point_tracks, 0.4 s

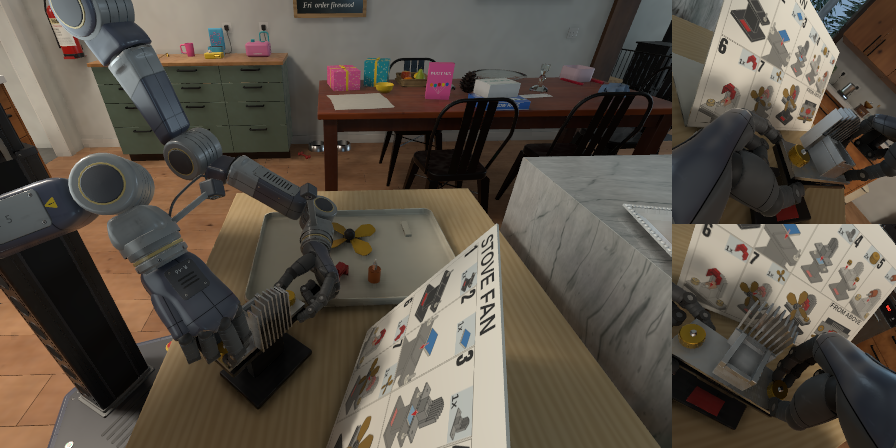R -148 160 453, 0 83 56, 80 34 -50, 18, tips 16 30 125, 24 64 126, 7 63 126, -10 40 66, -21 39 60. L -75 130 549, -60 58 -55, -79 -34 51, 28, tips 16 -19 124, 16 -79 125, 7 -45 63, -10 -43 56, -22 -42 51. Base. Camera 497, -1 -83 -56
0: (203.6, 276.5, 0.386)
1: (214.6, 336.3, 0.463)
2: (232.9, 351.1, 0.444)
3: (0.016, 0.030, 0.125)
4: (0.024, 0.064, 0.126)
5: (0.007, 0.063, 0.126)
6: (-0.010, 0.040, 0.066)
7: (-0.021, 0.039, 0.060)
10: (333.6, 256.7, 0.615)
11: (277.8, 297.3, 0.562)
12: (299.5, 311.1, 0.537)
13: (0.016, -0.019, 0.124)
14: (0.016, -0.079, 0.125)
15: (0.007, -0.045, 0.063)
16: (-0.010, -0.043, 0.056)
17: (-0.022, -0.042, 0.051)
base: (0.000, 0.000, 0.000)

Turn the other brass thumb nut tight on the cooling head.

0: (203.5, 276.4, 0.386)
1: (218.6, 339.5, 0.459)
2: (228.3, 347.4, 0.448)
3: (0.020, 0.070, 0.104)
4: (0.021, 0.043, 0.117)
5: (0.005, 0.043, 0.116)
6: (-0.010, 0.040, 0.063)
7: (-0.021, 0.039, 0.057)
10: (333.6, 256.5, 0.615)
11: (281.0, 299.2, 0.558)
12: (296.0, 308.7, 0.541)
13: (0.020, -0.053, 0.113)
14: (0.019, -0.045, 0.115)
15: (0.007, -0.044, 0.063)
16: (-0.011, -0.043, 0.056)
17: (-0.021, -0.042, 0.051)
